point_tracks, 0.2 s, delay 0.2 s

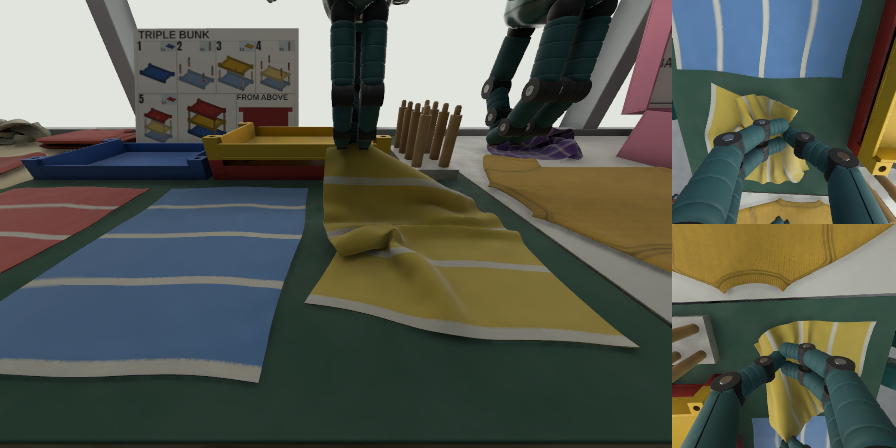R 177 -96 234, 0 85 53, 1 53 -85, 0, tips 0 -7 145, 12 4 143, -12 4 144. L 17 -92 232, 0 85 52, 0 -52 85, 0, tips 0 8 145, 12 -3 144, -12 -5 144. Base. Head 0 32. Camera 145, 0 -85 -53
0: (567.9, -37.3, 0.170)
1: (498.6, 129.3, 0.242)
2: (511.2, 132.8, 0.225)
3: (0.000, -0.007, 0.145)
4: (0.012, 0.004, 0.143)
5: (-0.012, 0.004, 0.144)
10: (357.0, -32.7, 0.170)
11: (350.9, 133.0, 0.241)
12: (352.1, 136.6, 0.224)
13: (0.000, 0.008, 0.145)
14: (0.012, -0.003, 0.144)
15: (-0.012, -0.005, 0.144)
base: (0.000, 0.000, 0.000)
head: (0.001, 0.558)

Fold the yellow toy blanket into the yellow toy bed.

0: (560.7, -26.2, 0.175)
1: (482.9, 130.6, 0.266)
2: (523.0, 143.0, 0.210)
3: (0.000, -0.033, 0.145)
4: (0.012, 0.031, 0.146)
5: (-0.012, 0.031, 0.146)
10: (354.6, -9.0, 0.178)
11: (349.4, 144.5, 0.249)
12: (350.5, 148.8, 0.232)
13: (0.000, 0.005, 0.144)
14: (0.012, -0.002, 0.143)
15: (-0.012, -0.003, 0.143)
